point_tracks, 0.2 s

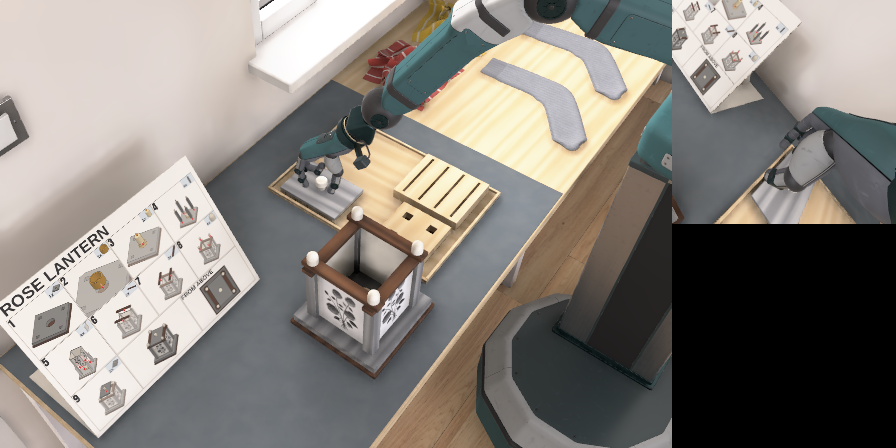R -35 -78 1439, -3 71 71, -94 -25 21, 23, tips 15 20 124, 15 74 126, 7 44 74. Base. Camera 1197, -1 -64 -77
0: (318.0, 136.3, 1.354)
1: (327.5, 186.5, 1.435)
2: (307.2, 181.4, 1.444)
3: (0.015, 0.020, 0.124)
4: (0.015, 0.074, 0.126)
5: (0.007, 0.044, 0.074)
base: (0.000, 0.000, 0.000)

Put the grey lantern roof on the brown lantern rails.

0: (321.9, 126.8, 1.408)
1: (328.6, 177.6, 1.484)
2: (309.8, 170.9, 1.496)
4: (0.015, 0.073, 0.125)
